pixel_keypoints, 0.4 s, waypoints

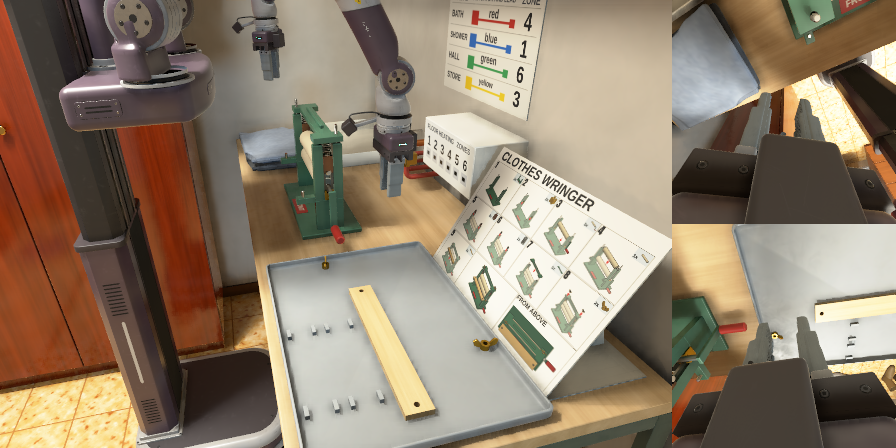R 113 -77 948, 1 88 48, 27 46 -85, 29. L -190 -440 1349, 4 88 47, -37 45 -81, 29. Base. Camera 592, -3 -88 -47

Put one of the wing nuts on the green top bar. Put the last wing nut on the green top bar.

R581453464578525467577543465 L431211499431279499439274500 B500500500
